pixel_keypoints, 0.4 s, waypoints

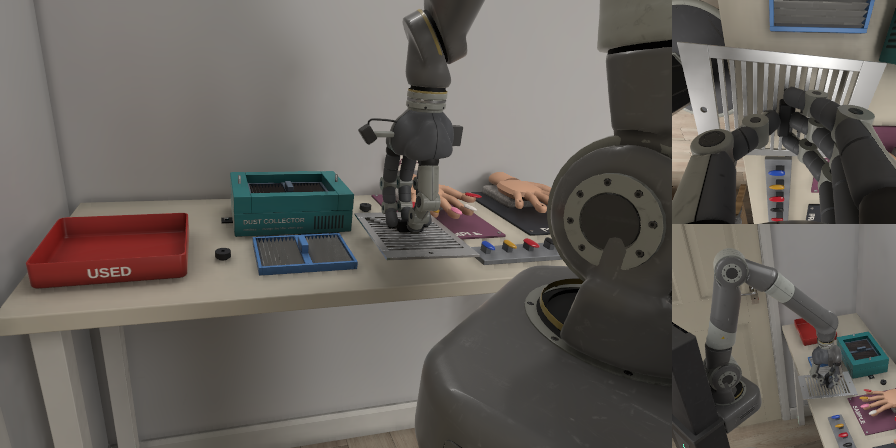R 126 -12 766, -6 93 37, -21 -37 90, 9, tips 0 -16 175, 30 8 177, 0 16 178, -30 9 178. Base. Camera 347, 6 -93 -37

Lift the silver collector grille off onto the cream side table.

R580418521573524525569517514t500510496i500497499m500492497r500494497 B500500500
